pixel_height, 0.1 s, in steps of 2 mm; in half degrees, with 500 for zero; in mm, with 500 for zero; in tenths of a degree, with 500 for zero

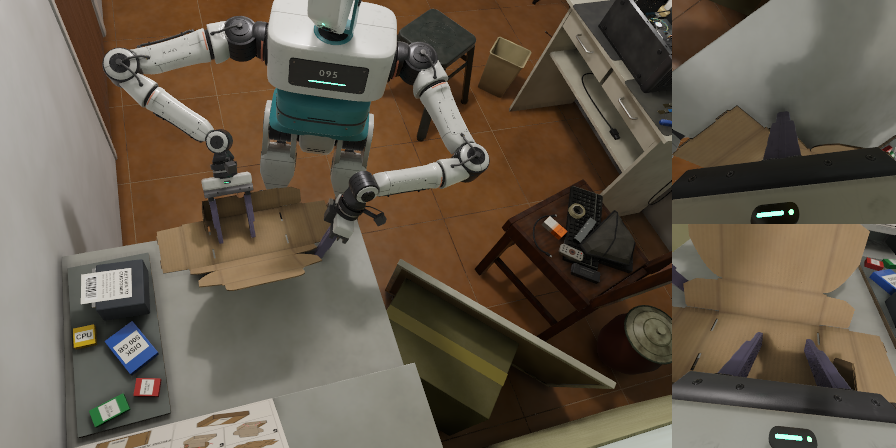R -119 1284 668, 21 64 -74, -96 0 -28, 76. L 111 1282 631, -33 91 -26, -10 -31 -95, 0. Base. Camera 2144, 11 87 49, 99 -12 0

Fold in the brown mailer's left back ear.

R235236424503501501500 L312244435497499499500 B500500500
